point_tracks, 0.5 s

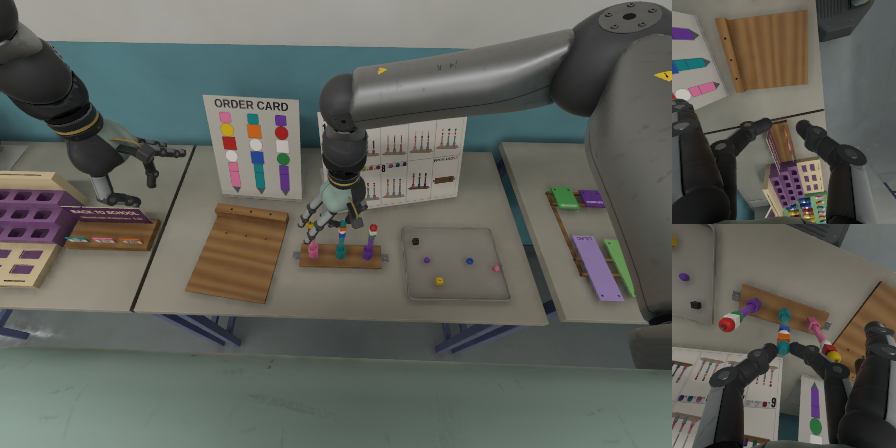R 15 -8 675, 0 53 85, -93 30 -19, 12, tips 0 -17 145, 23 91 138, 0 13 147, -23 91 138. L -361 -63 546, 1 52 86, -33 81 -48, 27, tips 0 23 144, 23 -100 131, 0 -22 146, -23 -102 129. Base. Head 2 59. Camera 770, 0 -52 -86
0: (342.5, 186.2, 0.573)
1: (347.8, 217.5, 0.678)
2: (334.9, 221.6, 0.672)
3: (0.000, -0.017, 0.145)
4: (0.023, 0.091, 0.138)
5: (0.000, 0.013, 0.147)
6: (-0.023, 0.091, 0.138)
10: (94.9, 140.5, 0.443)
11: (132.1, 199.1, 0.534)
12: (148.6, 180.0, 0.557)
13: (0.000, 0.023, 0.144)
14: (0.023, -0.100, 0.131)
15: (0.000, -0.022, 0.146)
16: (-0.023, -0.102, 0.129)
base: (0.000, 0.000, 0.000)
head: (0.035, 1.023)

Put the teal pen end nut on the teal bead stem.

0: (343.4, 186.3, 0.574)
1: (345.6, 222.2, 0.672)
2: (338.9, 217.5, 0.679)
3: (0.000, -0.013, 0.144)
5: (0.000, 0.007, 0.145)
10: (95.3, 141.1, 0.443)
11: (132.3, 199.6, 0.535)
12: (148.9, 180.4, 0.558)
14: (0.023, -0.103, 0.129)
